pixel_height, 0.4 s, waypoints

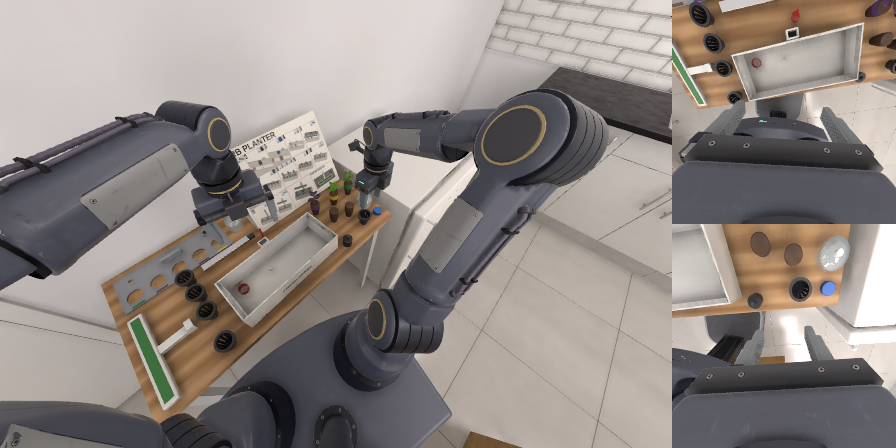R 107 514 473, 1 100 0, 70 0 71, 58. L -192 395 283, 0 100 0, 86 0 50, 110. Base. Camera 710, 0 81 59, 100 0 0

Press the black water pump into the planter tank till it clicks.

R347231074500467500500 L246225315500500500500 B500500500
